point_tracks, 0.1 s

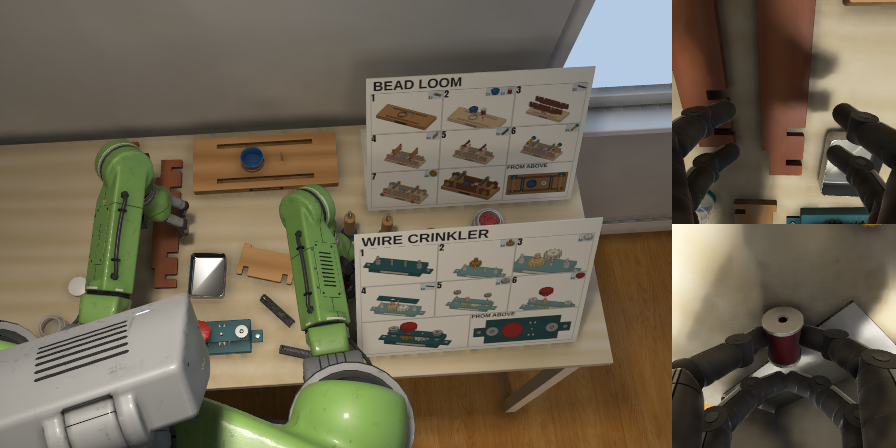R 20 124 1503, 27 58 77, 68 -68 28, 17, tips 19 -16 146, 18 17 146, -18 6 142, -18 -4 142. L -344 2 1495, 0 37 93, 100 -3 1, 70, tips 18 43 146, 18 -43 147, -18 -43 147, -18 43 147. Base. Camera 1469, 0 -37 -93
0: (328.0, 252.9, 1.411)
1: (338.9, 293.9, 1.498)
2: (351.7, 280.4, 1.508)
3: (0.019, -0.016, 0.146)
4: (0.018, 0.017, 0.146)
5: (-0.018, 0.006, 0.142)
6: (-0.018, -0.004, 0.142)
10: (142.2, 199.4, 1.384)
11: (180.2, 223.6, 1.495)
12: (133.4, 224.8, 1.495)
13: (0.018, 0.043, 0.146)
14: (0.018, -0.043, 0.147)
15: (-0.018, -0.043, 0.147)
16: (-0.018, 0.043, 0.147)
base: (0.000, 0.000, 0.000)

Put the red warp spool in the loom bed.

0: (324.3, 246.0, 1.385)
1: (337.7, 285.6, 1.474)
2: (345.8, 277.6, 1.480)
3: (0.018, 0.000, 0.139)
4: (0.018, -0.009, 0.134)
5: (-0.018, -0.007, 0.136)
6: (-0.018, 0.008, 0.135)
10: (142.1, 199.4, 1.384)
11: (180.3, 223.6, 1.495)
12: (133.2, 224.8, 1.495)
13: (0.018, 0.044, 0.146)
15: (-0.018, -0.044, 0.147)
